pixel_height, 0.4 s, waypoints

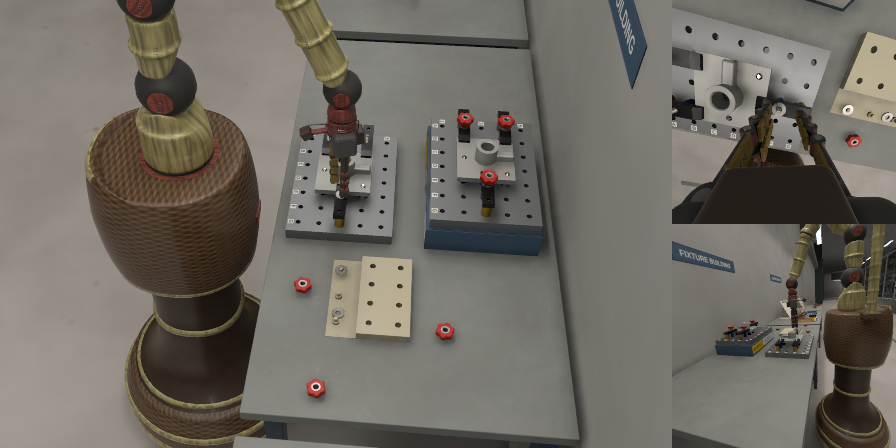R 9 1295 1295, 0 100 0, 18 0 -98, 38. Base. Camera 1427, 0 74 67, 100 0 0

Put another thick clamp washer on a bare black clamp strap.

R340247077500500500500 B500500500
